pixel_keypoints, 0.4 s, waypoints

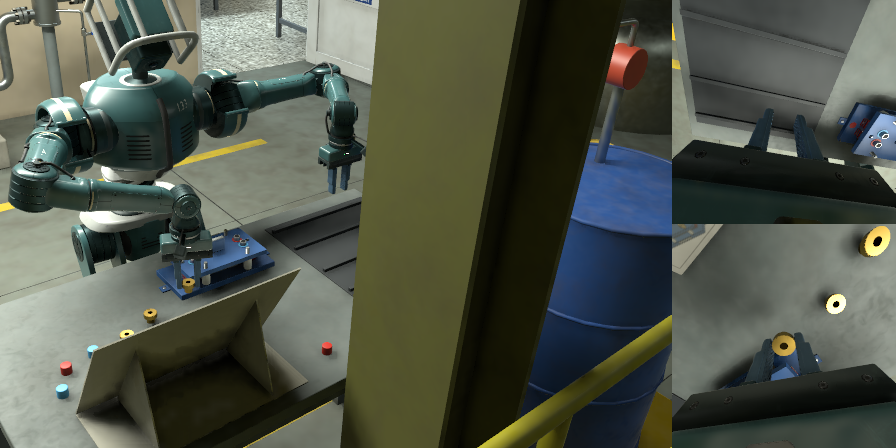R -339 132 1652, -6 87 49, -96 8 -27, 29. L 5 -99 1913, -6 86 50, -78 27 -57, 30. Base. Camera 1041, 6 -86 -50

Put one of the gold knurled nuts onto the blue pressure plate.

R363467528372529531357538522 L504382501494447500508440500 B499500500
